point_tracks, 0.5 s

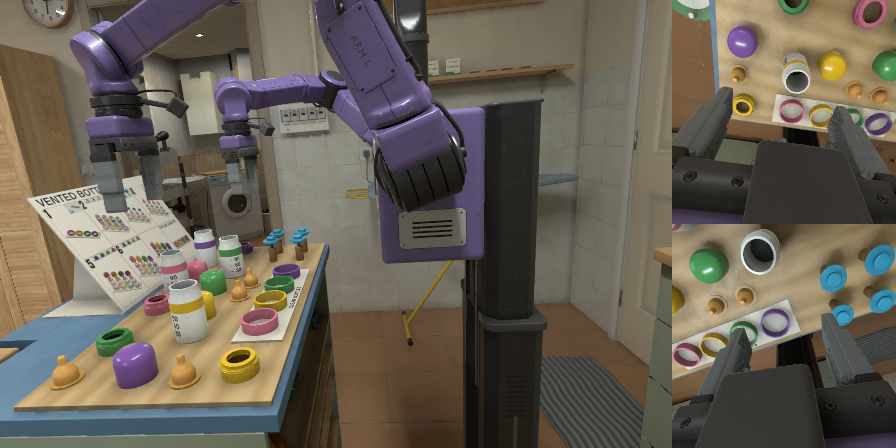R -222 -92 945, 9 97 23, 27 -25 93, 70. L -314 -41 607, 8 97 23, 8 -24 97, 94. Base. Camera 344, -8 -97 -23
0: (237.4, 135.8, 0.917)
1: (235.4, 188.7, 0.903)
2: (253.2, 182.9, 0.987)
10: (119.7, 118.6, 0.579)
11: (155.2, 191.4, 0.662)
12: (112.6, 204.0, 0.552)
base: (0.000, 0.000, 0.000)

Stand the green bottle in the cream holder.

0: (218.9, 176.4, 0.933)
1: (212.7, 229.0, 0.922)
2: (238.4, 220.2, 0.998)
